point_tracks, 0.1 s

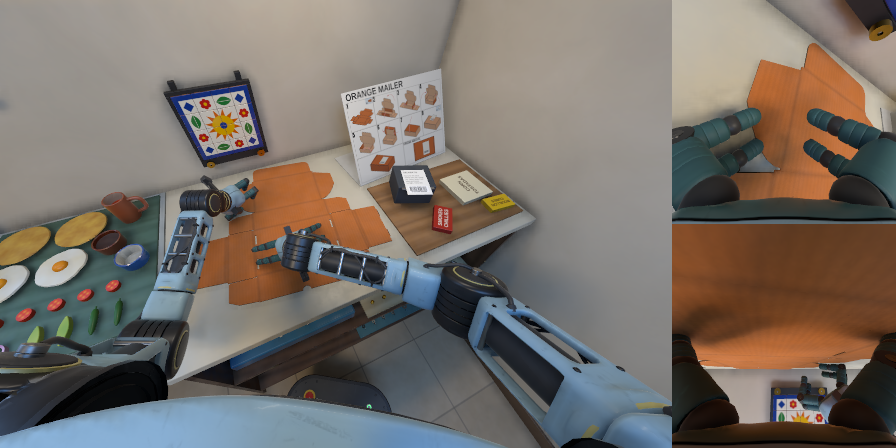R -135 55 679, -29 -1 96, -90 34 -26, 112, tips 18 -94 113, 19 96 111, -19 95 113, -19 -94 113. L -302 -84 769, 8 -16 98, 73 -67 -16, 40, tips 19 28 112, 19 -28 113, -19 -29 113, -19 28 113. Base. Head 8 52. Camera 579, 0 -62 -79
0: (293.3, 246.0, 0.564)
1: (309.6, 233.7, 0.697)
2: (266.7, 250.2, 0.662)
3: (0.018, -0.094, 0.113)
4: (0.019, 0.096, 0.111)
5: (-0.019, 0.095, 0.113)
6: (-0.019, -0.094, 0.113)
10: (223.9, 199.9, 0.651)
11: (249.7, 191.4, 0.764)
12: (237.7, 203.9, 0.774)
13: (0.019, 0.028, 0.112)
14: (0.019, -0.028, 0.113)
15: (-0.019, -0.029, 0.113)
16: (-0.019, 0.028, 0.113)
base: (0.000, 0.000, 0.000)
head: (0.140, 0.907)

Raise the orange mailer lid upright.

0: (294.6, 248.0, 0.573)
1: (309.3, 235.2, 0.706)
2: (267.3, 252.5, 0.669)
3: (0.020, -0.087, 0.119)
4: (0.019, 0.093, 0.113)
6: (-0.019, -0.095, 0.113)
10: (227.9, 197.0, 0.657)
11: (247.4, 189.3, 0.774)
12: (237.1, 203.6, 0.778)
15: (-0.019, -0.031, 0.113)
16: (-0.019, 0.029, 0.113)
base: (0.000, 0.000, -0.001)
head: (0.137, 0.908)
